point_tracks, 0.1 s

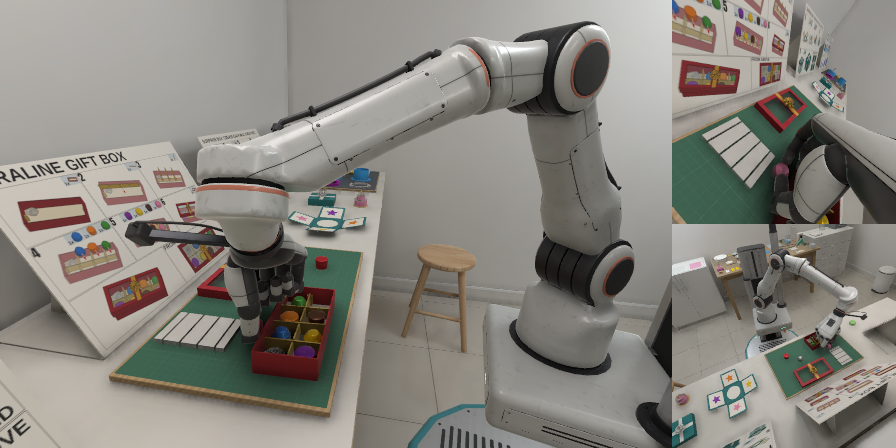R -128 163 533, -3 94 33, -7 -33 94, 8, tips 24 44 155, 25 85 157, 9 62 96, -14 58 85, -31 57 77. Base. Camera 358, 3 -94 -33
0: (251.3, 256.3, 0.494)
1: (253.8, 330.0, 0.520)
2: (256.5, 319.1, 0.547)
3: (0.024, 0.044, 0.155)
4: (0.025, 0.085, 0.157)
5: (0.009, 0.062, 0.096)
6: (-0.014, 0.058, 0.085)
7: (-0.031, 0.057, 0.077)
base: (0.000, 0.000, 0.000)

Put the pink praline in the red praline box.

0: (255.1, 239.2, 0.489)
1: (257.7, 312.9, 0.519)
2: (259.9, 305.6, 0.538)
3: (0.024, 0.047, 0.153)
4: (0.026, 0.082, 0.155)
6: (-0.015, 0.058, 0.085)
7: (-0.030, 0.057, 0.077)
